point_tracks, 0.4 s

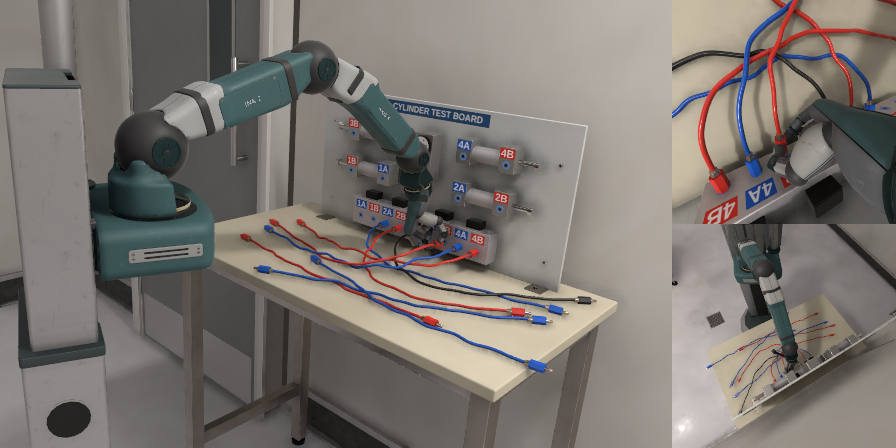R 250 50 1514, 74 64 20, -63 54 56, 3, tips 21 35 107, 18 60 107, 7 45 62. Base. Camera 1396, 5 -95 -31
0: (403.3, 211.6, 1.490)
1: (442.4, 241.3, 1.508)
2: (435.5, 246.3, 1.521)
3: (0.021, 0.035, 0.107)
4: (0.018, 0.060, 0.107)
5: (0.007, 0.045, 0.062)
base: (0.000, 0.000, 0.000)

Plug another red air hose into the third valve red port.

0: (404.3, 211.5, 1.492)
1: (443.0, 241.5, 1.510)
2: (437.0, 245.8, 1.522)
3: (0.022, 0.059, 0.091)
4: (0.023, 0.038, 0.091)
